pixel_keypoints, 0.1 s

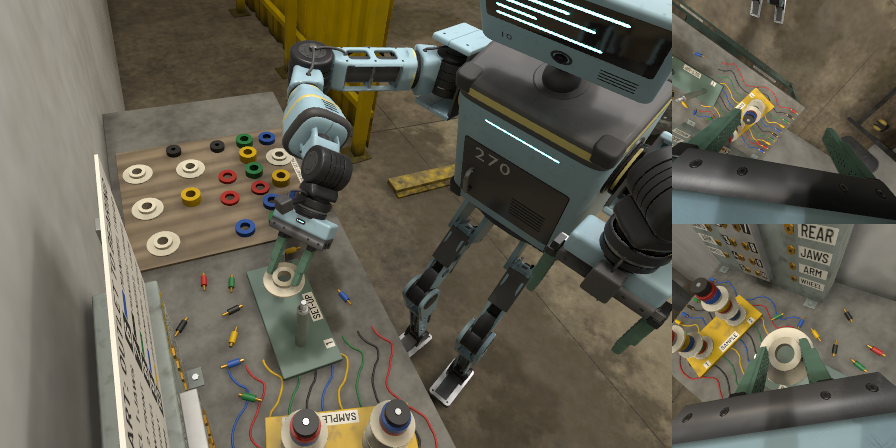R -95 91 885, -38 91 16, -87 -41 27, 42. L 306 110 607, -9 67 74, 69 58 -44, 110. Base. Camera 1755, 9 -67 -74

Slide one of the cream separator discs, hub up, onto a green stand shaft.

R489502489476600491452581488 L789541501787681501694581501
